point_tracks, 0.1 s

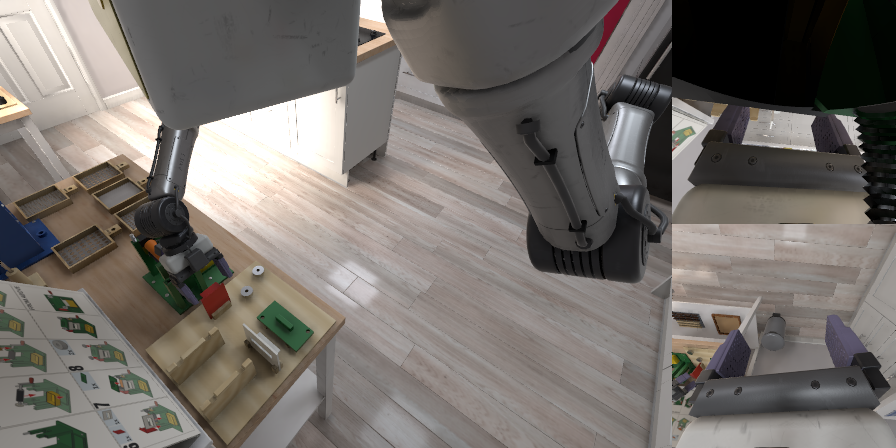R 465 -82 662, -4 64 77, 91 34 -23, 94. L -278 131 721, 36 83 43, 63 -55 55, 78. Base. Camera 721, 3 -69 -72
0: (607.9, 131.0, 0.570)
1: (537.4, 173.4, 0.675)
2: (598.6, 191.2, 0.648)
10: (176.7, 238.6, 0.670)
11: (225.8, 269.1, 0.748)
12: (188.1, 298.4, 0.694)
base: (0.000, 0.000, 0.000)

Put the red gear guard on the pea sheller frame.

0: (608.0, 131.1, 0.570)
1: (537.4, 173.6, 0.675)
2: (598.7, 191.3, 0.648)
10: (180.6, 245.2, 0.679)
11: (228.7, 274.7, 0.757)
12: (191.9, 304.1, 0.702)
